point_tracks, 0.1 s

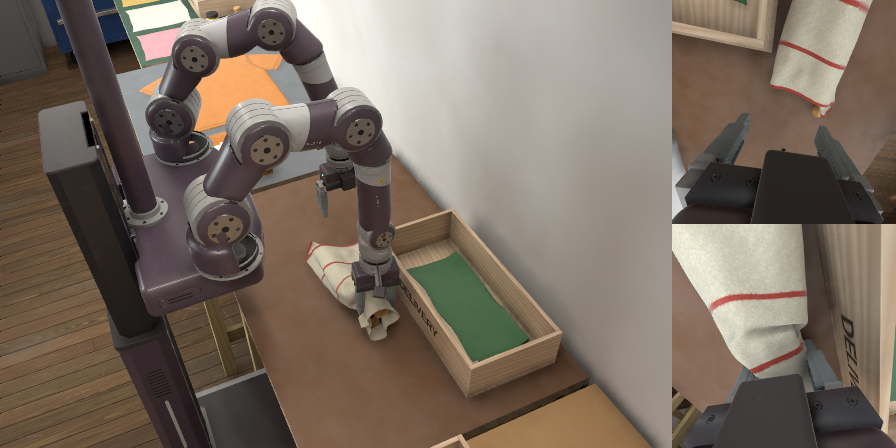R 87 180 1414, 3 76 65, 97 -17 15, 56. L 19 -48 1541, 6 75 66, -93 29 -24, 94. Base. Camera 1923, -6 -75 -66
0: (374.6, 265.1, 1.335)
1: (357.6, 306.6, 1.408)
2: (390.3, 300.2, 1.419)
10: (340.4, 163.7, 1.462)
11: (321.3, 210.1, 1.527)
12: (364.3, 196.9, 1.555)
base: (0.000, 0.000, 0.000)

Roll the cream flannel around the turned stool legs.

0: (374.2, 266.5, 1.337)
1: (351.2, 309.2, 1.408)
2: (396.7, 300.1, 1.424)
10: (340.8, 163.8, 1.462)
11: (321.5, 210.1, 1.527)
12: (364.6, 197.0, 1.555)
